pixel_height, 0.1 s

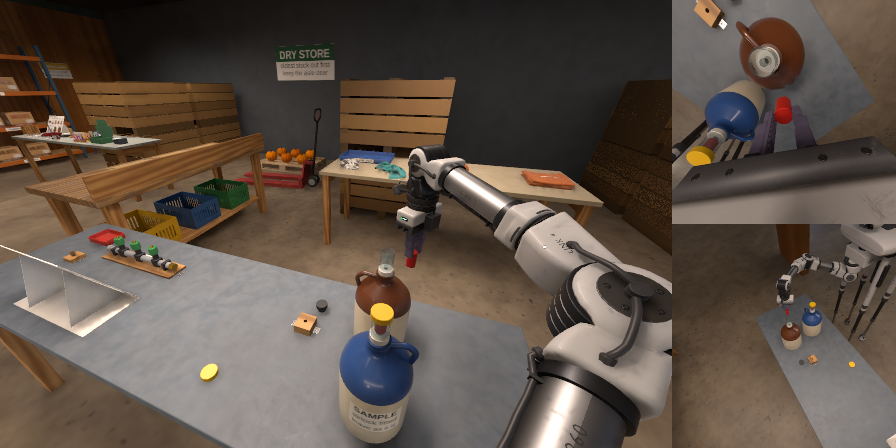R 194 359 531, 1 100 1, 78 -1 62, 24. Base. Camera 728, 0 47 88, 100 0 0

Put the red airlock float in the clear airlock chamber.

R400234397500500500476 B500500500
